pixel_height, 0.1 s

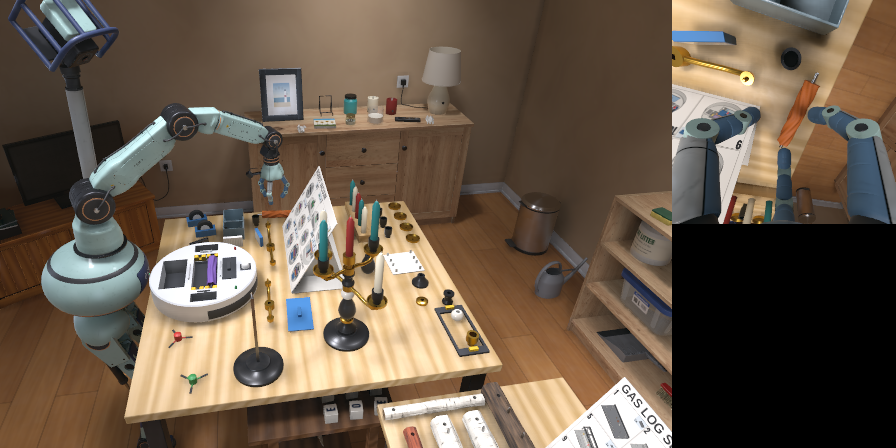R -236 959 1719, -1 100 0, 8 0 100, 62, tips 0 -39 147, 34 20 146, -33 20 146. Base. Camera 1080, 1 53 85, 100 -2 0

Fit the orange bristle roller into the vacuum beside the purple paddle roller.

R276197095500488500501t500500500i500500500m500500500 B500500500
